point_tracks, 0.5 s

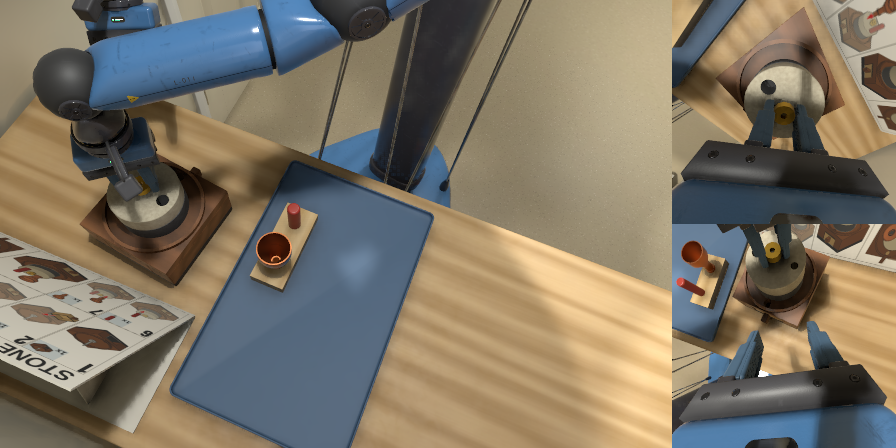R -307 -208 754, 1 85 53, -99 6 -8, 60. L -296 -60 727, -5 41 91, -95 26 -17, 28. Base. Camera 805, 5 -41 -91
0: (119.6, 6.2, 0.691)
1: (164.8, 88.6, 0.758)
2: (111.9, 90.7, 0.751)
10: (108.6, 137.8, 0.618)
11: (122.6, 186.9, 0.723)
12: (154.8, 179.1, 0.731)
base: (0.000, 0.000, 0.000)

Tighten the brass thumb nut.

0: (119.6, 6.4, 0.690)
1: (164.8, 88.8, 0.757)
2: (111.9, 90.8, 0.751)
10: (109.2, 138.5, 0.618)
11: (127.4, 180.8, 0.728)
12: (150.6, 185.9, 0.727)
